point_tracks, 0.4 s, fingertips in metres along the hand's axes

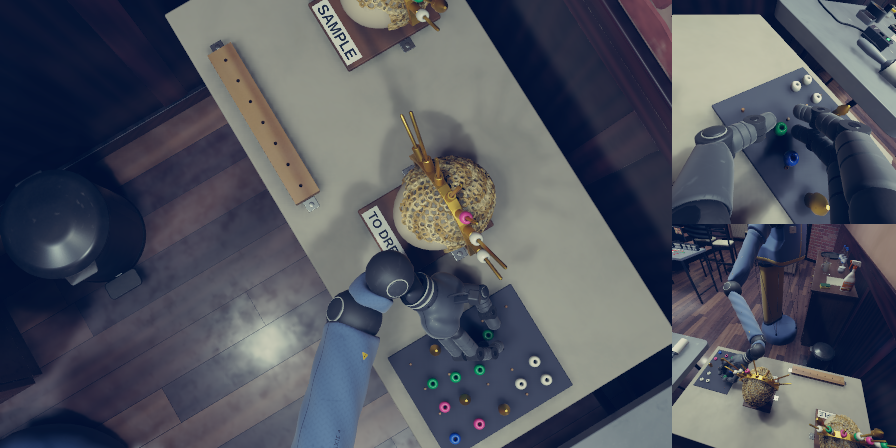R 268 191 1471, 70 43 57, -23 89 -39, 20, tips 0 -22 176, 15 21 178, -15 21 178. Base. Camera 1520, -1 -9 -100
0: (445.6, 307.0, 1.402)
1: (490.1, 321.5, 1.479)
2: (486.5, 343.2, 1.463)
3 thumb: (0.000, -0.022, 0.176)
4 index: (0.015, 0.021, 0.178)
5 middle: (-0.015, 0.021, 0.178)
base: (0.000, 0.000, 0.000)

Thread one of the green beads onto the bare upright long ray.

0: (444.7, 307.1, 1.411)
1: (489.2, 321.3, 1.488)
2: (485.6, 343.0, 1.472)
5 middle: (-0.015, 0.020, 0.178)
